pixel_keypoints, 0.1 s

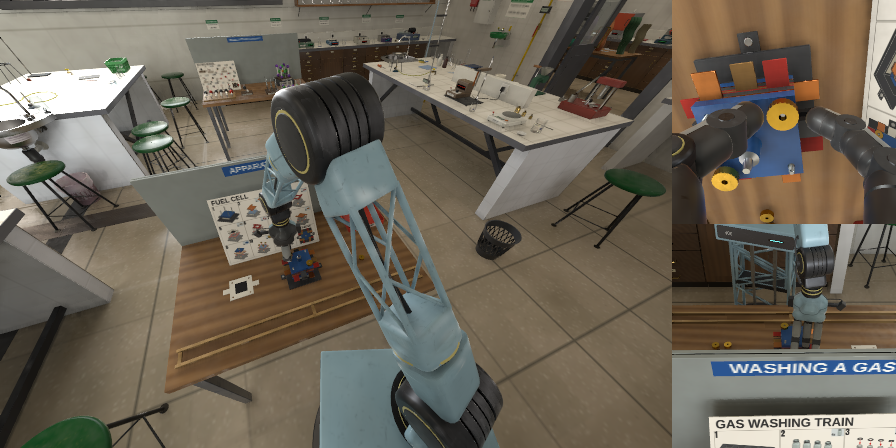R -195 115 921, 0 69 72, -18 -71 68, 34, tips 0 -29 176, 30 122 159, 0 28 179, -30 124 158. Camera 1643, 0 -69 -73

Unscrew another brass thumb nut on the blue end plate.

R447512500449550497456532504t500496501i500502498m500499500r500501499
